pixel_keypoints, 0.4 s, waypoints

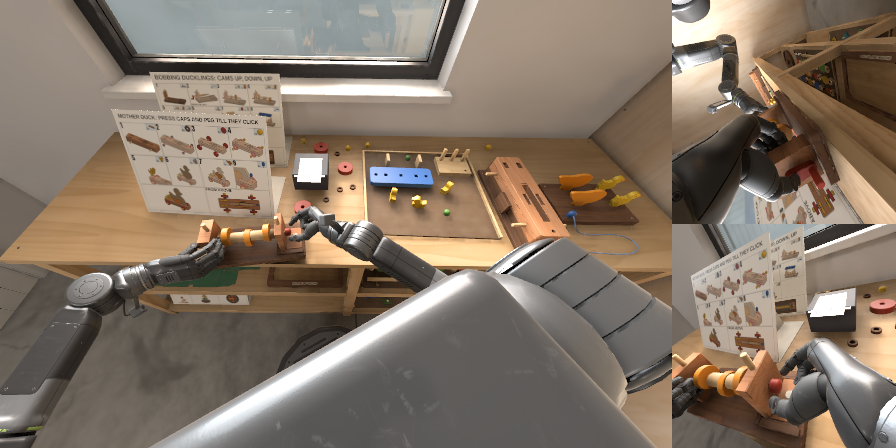R -120 17 624, -83 37 41, -11 -84 54, 20, tips 15 23 124, 16 71 126, 7 44 70, -10 40 61, -21 39 55. L -340 62 603, 20 -61 77, -97 -25 5, 39, tips 16 -20 125, 22 -73 125, 4 -73 125, -13 -74 122, -28 -76 109. Base. Head -27 55. Camera 603, 1 -55 -83

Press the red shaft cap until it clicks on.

R500498516461530487461508495t500499500i500500500m500500503r500500504l500500503 L340586499365529499381537501t500476494i498522493m500500500r500500500l500501500 B500500500 E500500
